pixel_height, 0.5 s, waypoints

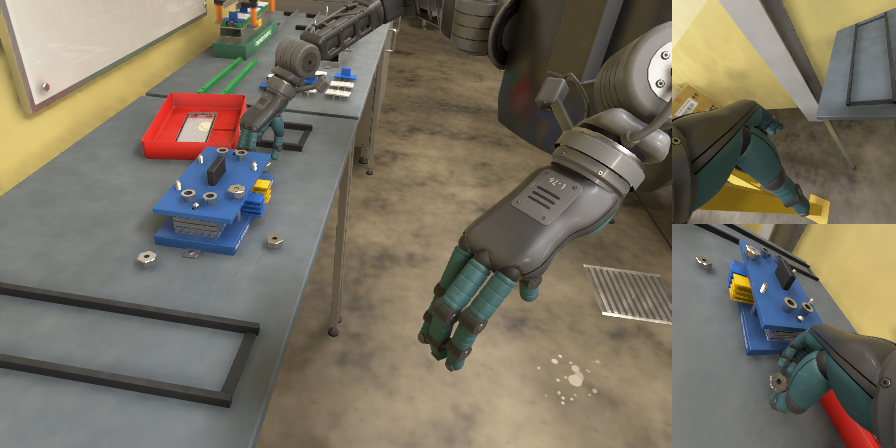R -128 506 992, 2 100 -1, -75 1 -66, 38, tips 15 20 124, 23 73 125, 6 73 125, -10 40 66. L 146 304 325, 0 100 0, 85 0 53, 96, tips 15 12 123, 21 -106 124, 4 -106 125, -12 -107 122. Base. Camera 533, 3 56 83, 100 -5 0

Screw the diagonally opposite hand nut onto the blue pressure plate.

R263163013499478501501t499499500i501499500m500500500r500500500 L483311229 B500500500
